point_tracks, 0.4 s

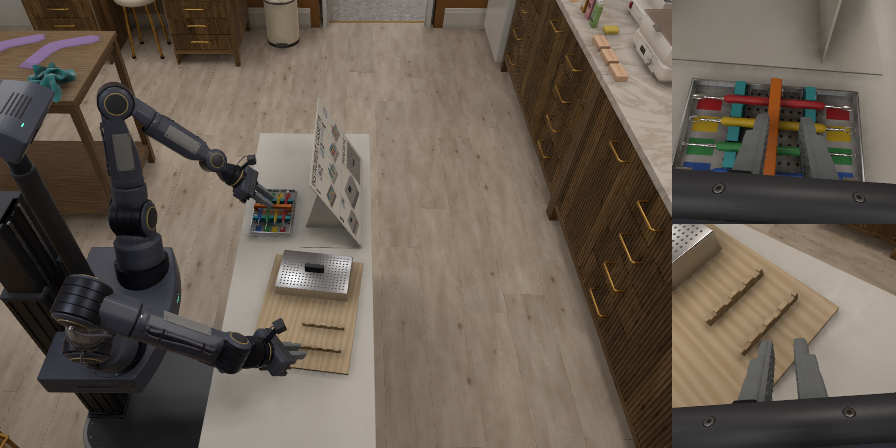R -93 312 1351, 58 17 80, 59 59 -56, 16. L -213 -75 1761, 70 51 50, -5 73 -68, 25. Base. Camera 1306, -1 -68 -73
0: (263.6, 351.0, 1.255)
1: (293.0, 345.0, 1.361)
2: (301.2, 355.6, 1.341)
10: (238.9, 178.8, 1.701)
11: (267.5, 204.5, 1.746)
12: (269.4, 194.6, 1.777)
base: (0.000, 0.000, 0.000)

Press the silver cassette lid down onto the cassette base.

0: (263.8, 350.9, 1.256)
1: (293.1, 344.9, 1.361)
2: (301.3, 355.5, 1.341)
10: (238.4, 184.1, 1.664)
11: (270.2, 208.3, 1.700)
12: (272.2, 198.1, 1.731)
